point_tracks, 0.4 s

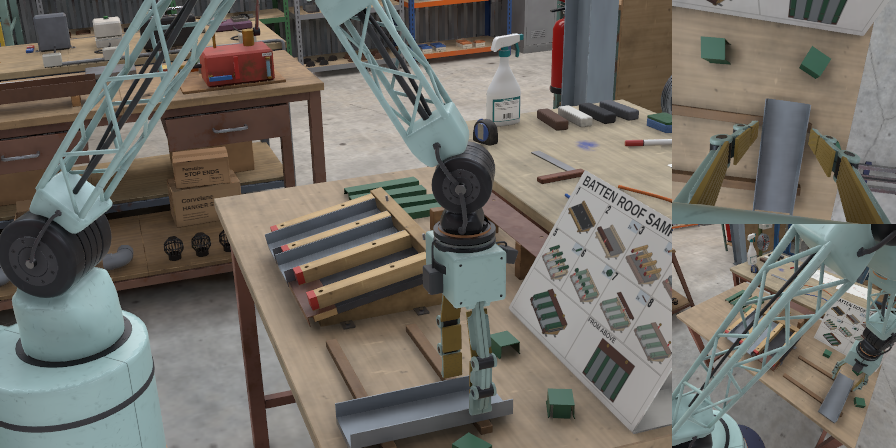R 202 246 1363, 6 93 37, 26 35 -90, 99. Base. Camera 816, -6 -92 -38
0: (464.0, 312.6, 1.319)
1: (449.9, 362.1, 1.417)
2: (480.3, 400.9, 1.310)
base: (0.000, 0.000, 0.000)

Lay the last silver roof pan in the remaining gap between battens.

0: (463.8, 312.7, 1.319)
1: (452.4, 365.7, 1.407)
2: (476.9, 396.9, 1.320)
